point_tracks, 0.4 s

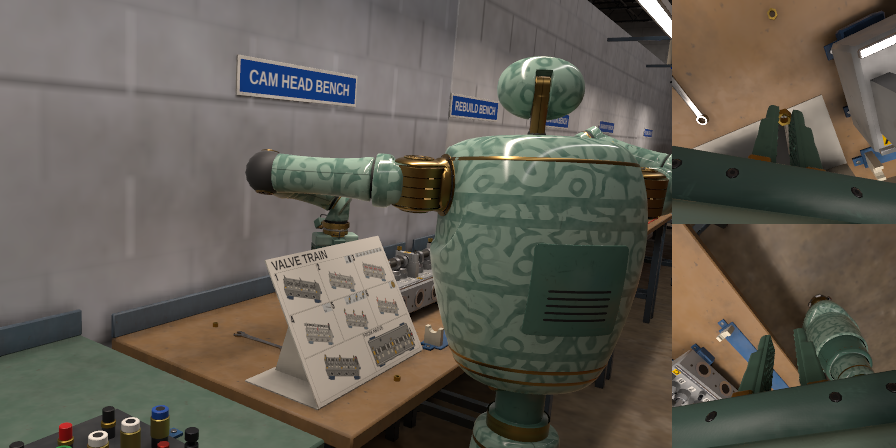R 681 -15 1679, -6 99 16, 57 16 -81, 22. L -9 143 1552, -6 98 18, 96 1 29, 12. Base. Camera 534, 6 -99 -16
0: (585.5, 174.6, 1.660)
1: (573.4, 216.6, 1.696)
2: (587.1, 219.0, 1.662)
10: (334.3, 232.7, 1.530)
11: (337.5, 278.4, 1.556)
12: (325.4, 278.7, 1.547)
base: (0.000, 0.000, 0.000)

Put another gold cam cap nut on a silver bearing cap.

0: (585.6, 174.5, 1.660)
1: (573.5, 216.5, 1.696)
2: (587.1, 218.9, 1.662)
10: (351.8, 211.9, 1.539)
11: (350.5, 257.2, 1.568)
12: (347.0, 258.5, 1.551)
